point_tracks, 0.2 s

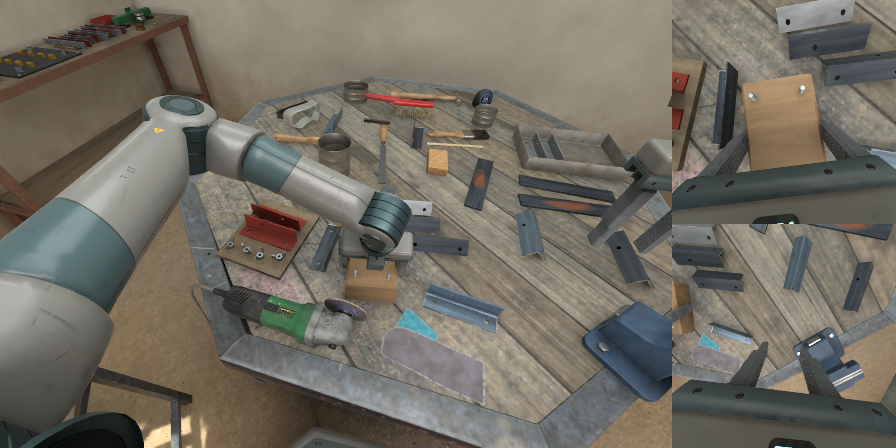R 460 26 476, 0 68 74, 98 14 -13, 58. L 82 95 693, 4 39 92, 99 8 -7, 110. Base. Head 11 47. Camera 598, 0 -68 -73
0: (684.9, 181.2, 0.387)
1: (593.3, 235.6, 0.481)
2: (647.4, 243.0, 0.470)
10: (374.4, 247.5, 0.583)
11: (397.8, 265.7, 0.689)
12: (342.4, 261.0, 0.698)
base: (0.000, 0.000, 0.000)
head: (0.199, 0.821)

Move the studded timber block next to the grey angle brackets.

0: (685.0, 181.5, 0.387)
1: (593.4, 235.9, 0.481)
2: (647.4, 243.2, 0.470)
10: (374.2, 247.9, 0.584)
11: (401.5, 266.6, 0.689)
12: (338.4, 261.1, 0.699)
head: (0.197, 0.821)
